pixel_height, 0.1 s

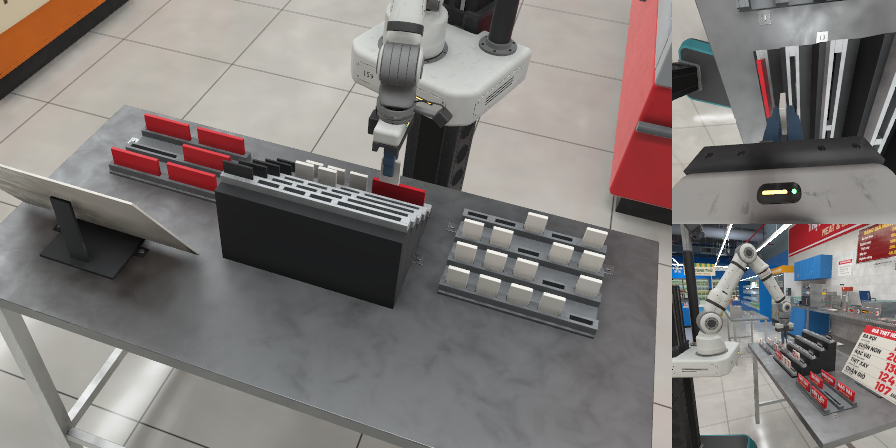R 129 830 1004, 1 100 -1, -34 0 -94, 7. Base. Camera 957, 2 70 71, 100 -3 0

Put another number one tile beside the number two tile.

R365166123500500501493 B500500500
